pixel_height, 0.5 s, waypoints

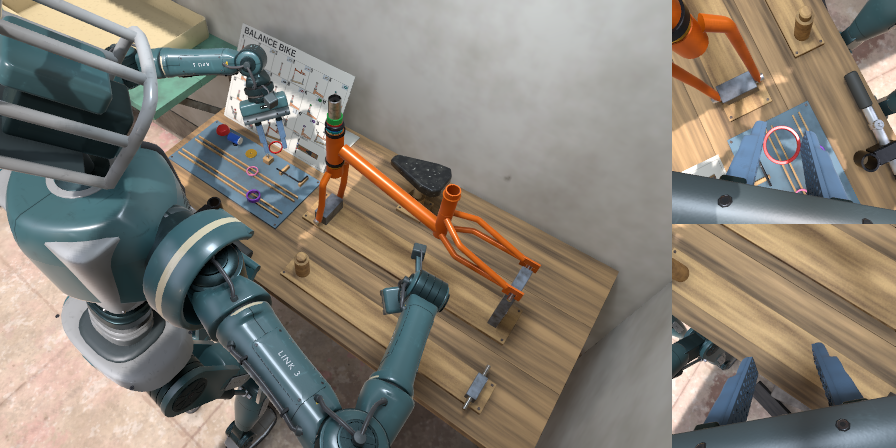R 140 907 436, -5 93 36, 99 0 14, 54. L -150 863 842, 19 90 -38, -96 10 -25, 34. Base. Camera 1106, 0 82 57, 100 0 0

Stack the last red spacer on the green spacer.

R402301198 L290113365486433495494 B500500500
